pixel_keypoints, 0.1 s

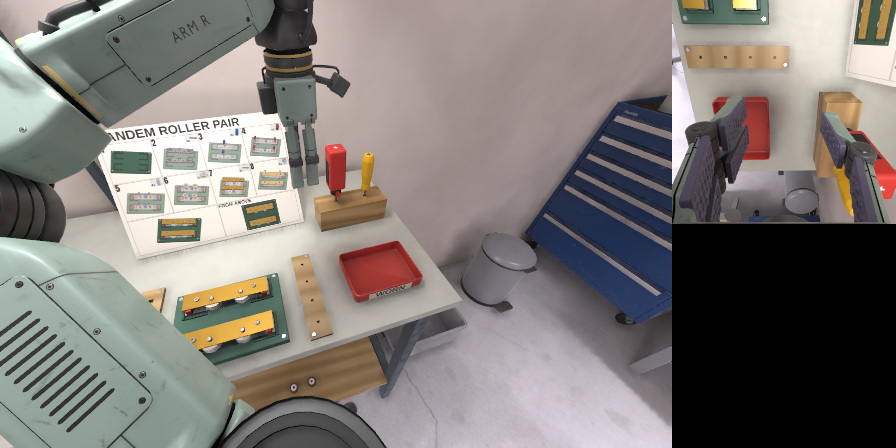R -63 -102 447, 0 72 69, -31 -66 68, 62. Base. Head -18 43. Camera 487, 0 -74 -68

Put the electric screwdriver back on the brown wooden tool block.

R436318408453454417444415429 B500500500
